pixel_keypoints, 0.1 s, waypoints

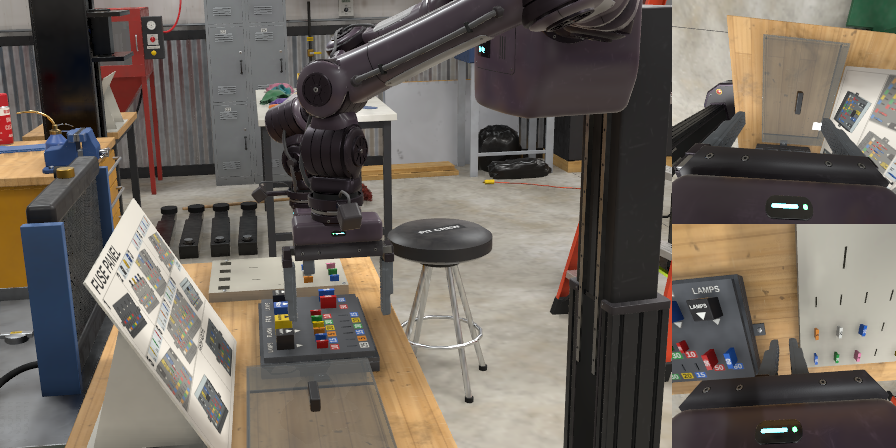R -52 80 1660, 3 96 26, -10 -26 96, 14. L 4 108 1130, 3 96 26, -99 6 -9, 110. Base. Camera 565, -3 -96 -26

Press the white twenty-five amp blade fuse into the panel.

R468463551471553550469546549 L499489501453627500551617501 B500500500
